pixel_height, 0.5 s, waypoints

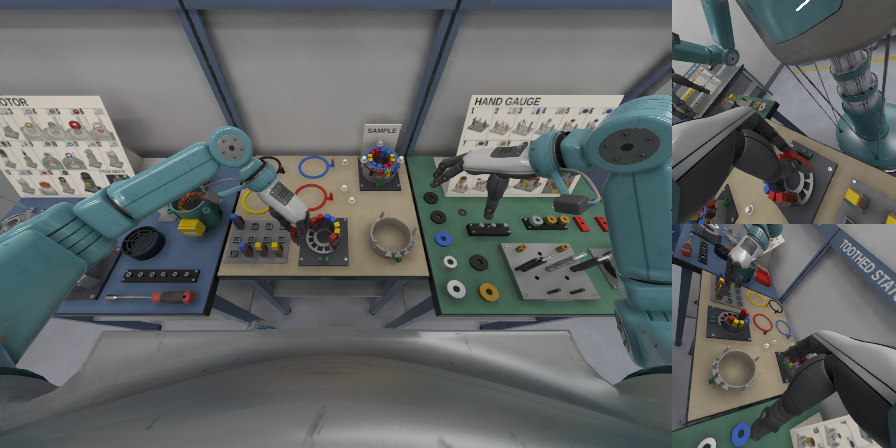R 253 360 279, 0 100 0, -71 0 71, 96, tips 15 -12 123, 21 106 124, 4 106 125. L -97 463 260, 0 100 -1, -90 0 43, 3, tips 16 -34 125, 17 -57 126, 7 -45 63. Base. Camera 613, 0 86 51, 100 0 0

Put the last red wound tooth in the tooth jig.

R460196252500500500500t500500500i500500500m500500500 L325235121500584500497t502487496i502513495m500500500
